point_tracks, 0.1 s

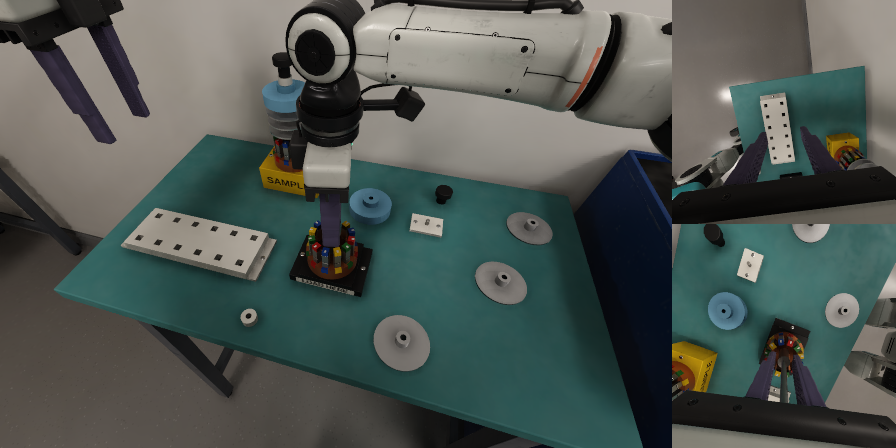R -6 7 473, 0 66 75, -6 75 -66, 30. L -302 -146 441, 0 66 75, 27 -72 64, 60. Base. Head 5 49. Camera 462, 0 -66 -75
0: (329.9, 163.6, 0.383)
1: (332.0, 215.3, 0.489)
2: (329.9, 240.5, 0.456)
10: (65.3, 21.6, 0.351)
11: (139.3, 105.3, 0.466)
12: (99.0, 134.4, 0.416)
base: (0.000, 0.000, 0.000)
head: (0.081, 0.849)

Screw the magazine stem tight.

0: (329.7, 163.3, 0.383)
1: (328.7, 215.2, 0.489)
2: (333.2, 240.1, 0.456)
10: (65.8, 21.8, 0.351)
11: (139.6, 105.6, 0.467)
12: (99.2, 134.6, 0.416)
